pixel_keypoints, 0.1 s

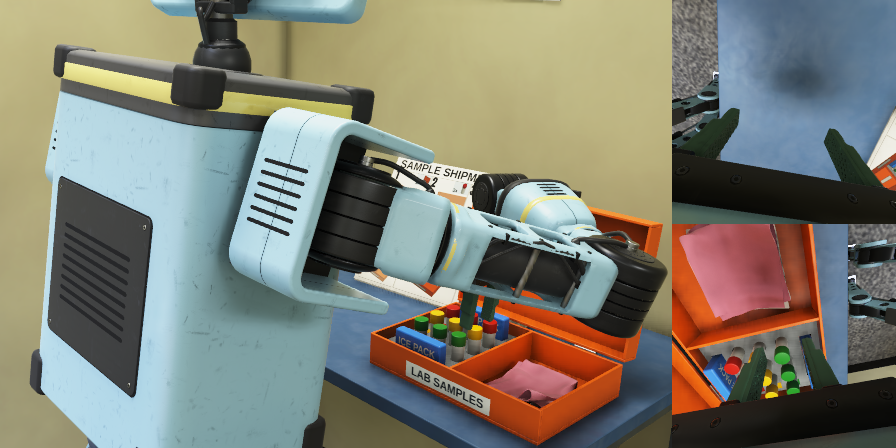R 227 149 1284, -11 92 38, -75 17 -63, 42. L -69 58 1603, 2 97 23, 77 -16 62, 100. Base. Camera 636, 2 -96 -28

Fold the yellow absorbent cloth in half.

R653536500652630500627644500 L463454500488533500441550500 B501517501
